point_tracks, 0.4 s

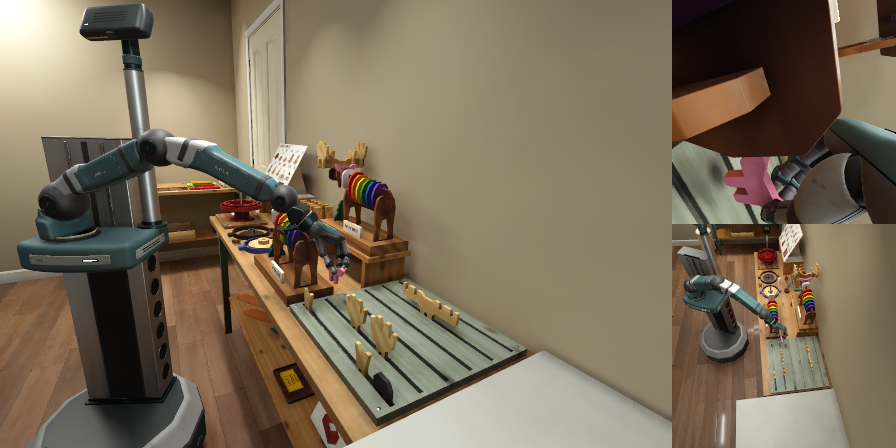R 4 122 877, 25 94 -23, 87 -11 49, 4, tips 14 36 125, 24 55 126, 6 56 125. Base. Camera 1254, 3 -96 -26
0: (325.8, 226.1, 0.905)
1: (332.5, 268.4, 0.871)
2: (340.2, 266.9, 0.883)
3: (0.014, 0.036, 0.125)
4: (0.024, 0.055, 0.126)
5: (0.006, 0.056, 0.125)
base: (0.000, 0.000, 0.000)

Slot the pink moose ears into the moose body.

0: (323.2, 194.8, 0.931)
1: (331.4, 234.6, 0.900)
2: (337.3, 233.7, 0.911)
3: (0.016, 0.048, 0.121)
4: (0.022, 0.047, 0.123)
5: (0.006, 0.051, 0.123)
